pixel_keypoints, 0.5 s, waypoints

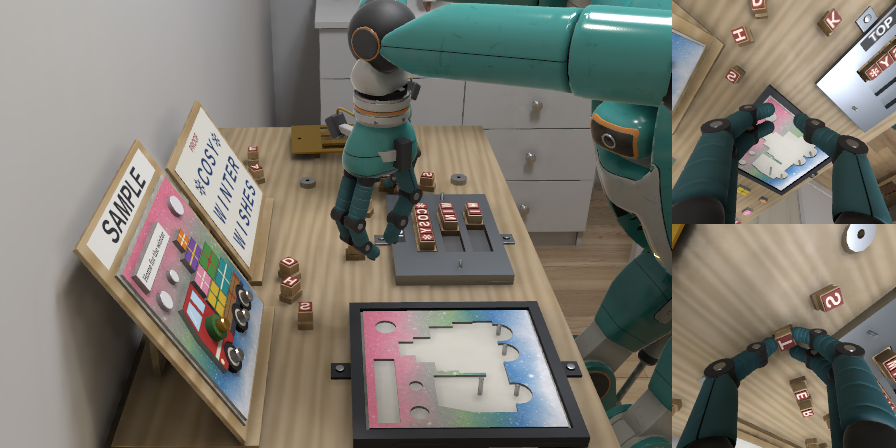R 77 -77 1222, 6 89 45, 77 24 -59, 13, tips 0 -15 145, 12 16 147, -12 13 146. L 49 15 902, 1 87 50, 78 -31 54, 20, tips 0 19 145, 12 -18 147, -12 -18 147. Base. Camera 1408, -1 -87 -49

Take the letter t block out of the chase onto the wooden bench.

R545314500541423499556428501t500499500i500501500m500500499 L544375500555508501526527499t500500500i500500500m500501500 B500500500
